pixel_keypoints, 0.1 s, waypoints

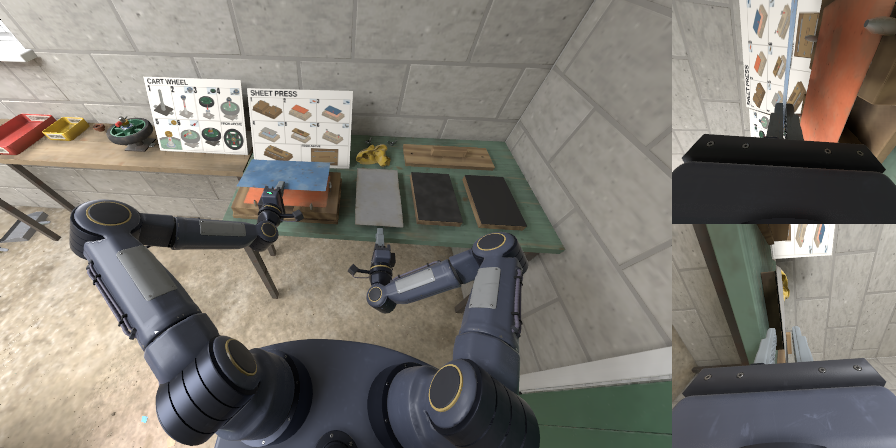R 148 35 835, 8 -80 60, 0 -60 -80, 22. L -183 -128 827, 8 -72 69, 0 69 73, 3. Base. Camera 719, 0 -60 -80

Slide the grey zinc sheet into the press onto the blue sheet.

R542548524540508521542498522 L438490543448456533446452543 B499500500
